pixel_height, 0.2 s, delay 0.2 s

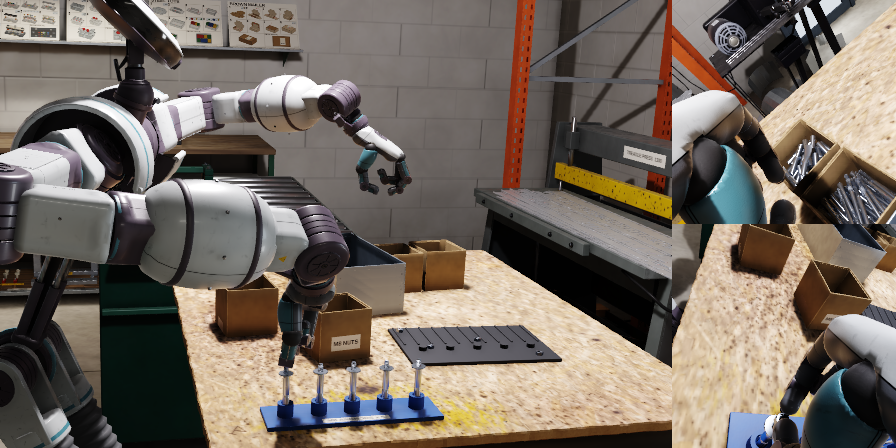R -52 520 1326, -13 99 -4, 15 6 99, 0, tips 25 43 134, 27 70 136, 9 56 79. L 131 394 2149, 0 100 0, -100 0 0, 8, tips 24 -38 133, 26 -79 136, 9 -54 93. Base. Camera 615, 1 21 98, 100 -4 0

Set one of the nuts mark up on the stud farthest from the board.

R288364094501536500500t501505498i500495498m500500500 L382193222500500500499t500500500i500500500m500500500 B500500500
